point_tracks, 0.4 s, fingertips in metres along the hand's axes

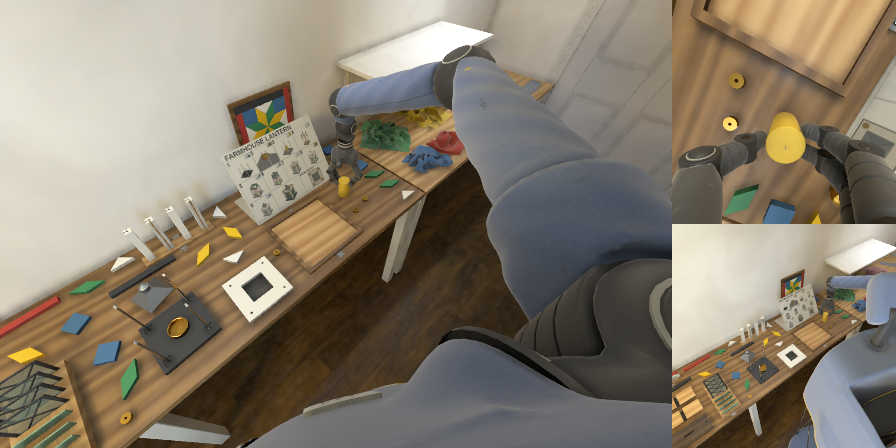R 36 -184 1196, 1 63 77, -92 -30 25, 40, tips 0 -32 176, 15 30 178, -15 31 178. Base. Camera 890, 0 -63 -77
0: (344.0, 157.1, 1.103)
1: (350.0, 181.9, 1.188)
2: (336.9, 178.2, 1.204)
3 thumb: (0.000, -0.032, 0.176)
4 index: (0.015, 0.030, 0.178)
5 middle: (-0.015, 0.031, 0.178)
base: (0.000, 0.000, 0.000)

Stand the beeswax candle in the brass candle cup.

0: (340.3, 150.0, 1.035)
1: (345.3, 176.0, 1.124)
2: (334.6, 173.7, 1.133)
3 thumb: (0.000, -0.023, 0.174)
4 index: (0.015, 0.024, 0.176)
5 middle: (-0.015, 0.024, 0.176)
